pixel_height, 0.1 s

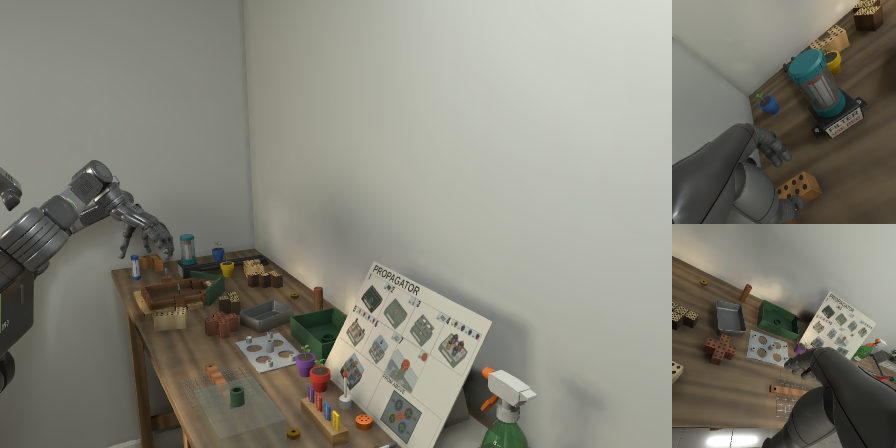R -483 429 1394, 0 100 0, 100 0 8, 96, tips 15 -12 123, 21 106 124, 4 106 125, -13 107 122, -28 104 102. L -678 622 2086, 0 100 0, -87 0 -48, 42, tips 15 -18 124, 24 -75 126, 6 -76 125, -10 -41 66, -21 -39 60. Base. Camera 713, 0 25 97, 100 1 0

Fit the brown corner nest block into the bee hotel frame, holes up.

R145252284500500500500 L156248088500500500501t499500500i500500500m500500500r500500500l500500501 B500500500
